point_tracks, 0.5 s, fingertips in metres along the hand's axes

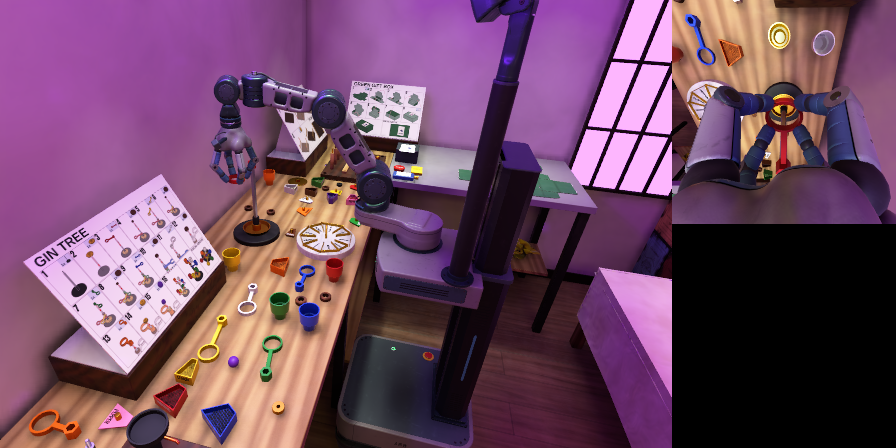R -312 -150 1237, -4 86 52, -52 -46 72, 44, tips 0 -31 156, 31 0 156, 0 32 156, -31 0 157. Base. Camera 802, 4 -86 -51
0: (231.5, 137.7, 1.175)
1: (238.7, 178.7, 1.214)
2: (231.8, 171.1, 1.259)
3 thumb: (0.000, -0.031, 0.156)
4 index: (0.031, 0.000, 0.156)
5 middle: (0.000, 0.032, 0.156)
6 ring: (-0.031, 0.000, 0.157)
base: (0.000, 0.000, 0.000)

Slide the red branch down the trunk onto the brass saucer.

0: (232.3, 147.7, 1.191)
1: (238.6, 186.9, 1.235)
2: (233.3, 180.9, 1.270)
3 thumb: (0.000, -0.009, 0.146)
4 index: (-0.002, 0.000, 0.139)
5 middle: (0.000, -0.002, 0.139)
6 ring: (0.003, 0.000, 0.138)
